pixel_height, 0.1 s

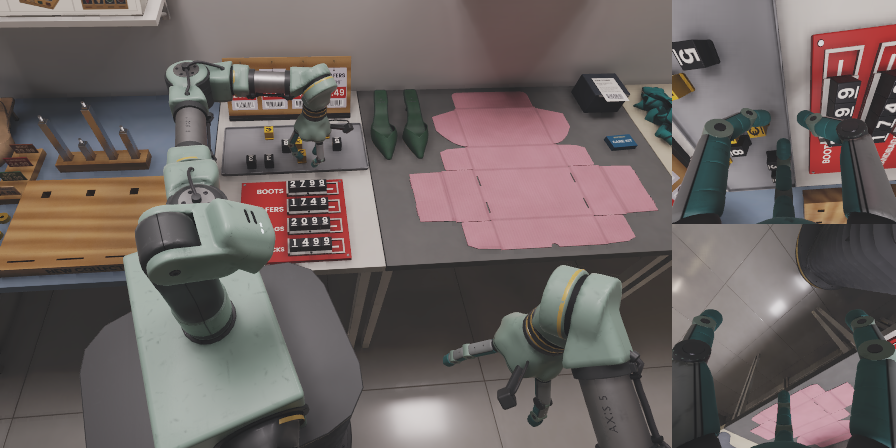R 286 660 185, 0 100 0, -39 0 92, 142, tips 0 -82 147, 71 41 147, -71 41 147. L -39 852 803, -8 100 -1, 48 3 -88, 36, tips 0 26 146, 23 -13 146, -22 -13 147. Base. Camera 915, 3 83 56, 100 -4 0

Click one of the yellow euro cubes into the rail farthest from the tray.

R501366255500500500500 L303144062504435497500t500500500i500500500m500500500 B500500500
